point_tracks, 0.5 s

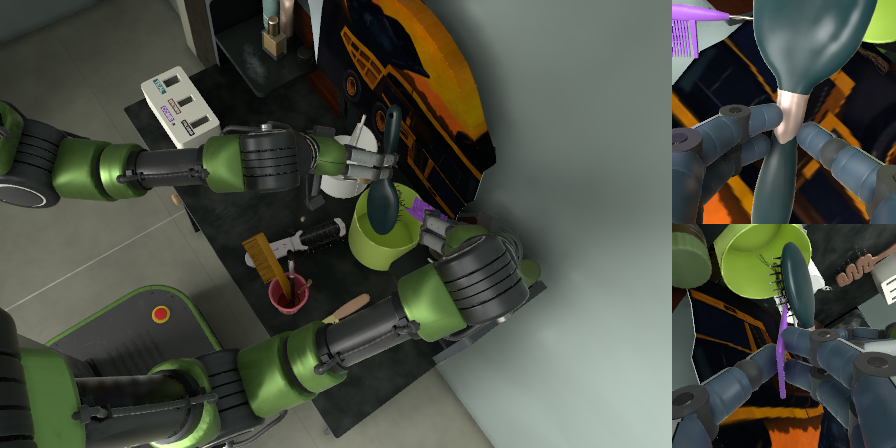R 149 -1 799, -31 -28 91, -94 -8 -34, 0, tips 0 -8 145, 12 6 146, -12 5 146. L 77 -101 892, 87 3 49, -45 -36 82, 12, tips 0 17 144, 12 -9 144, -12 -15 146. Base. Camera 1030, 8 -37 -92
0: (483.3, 249.6, 0.690)
1: (443.8, 223.2, 0.802)
2: (431.7, 222.1, 0.796)
3: (0.000, -0.008, 0.145)
4: (0.012, 0.006, 0.146)
5: (-0.012, 0.005, 0.146)
10: (316.6, 153.3, 0.833)
11: (377.4, 157.8, 0.905)
12: (387.6, 163.2, 0.879)
13: (0.000, 0.017, 0.144)
14: (0.012, -0.009, 0.144)
15: (-0.012, -0.015, 0.146)
base: (0.000, 0.000, 0.000)

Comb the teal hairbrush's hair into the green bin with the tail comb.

0: (460.0, 190.6, 0.726)
1: (428.6, 199.5, 0.844)
2: (416.6, 197.5, 0.839)
3: (0.000, 0.013, 0.133)
4: (0.012, -0.011, 0.138)
5: (-0.012, -0.012, 0.138)
10: (320.8, 150.0, 0.824)
11: (380.1, 158.6, 0.899)
12: (387.2, 162.1, 0.883)
13: (0.000, -0.004, 0.135)
14: (0.012, 0.003, 0.140)
15: (-0.012, 0.003, 0.139)
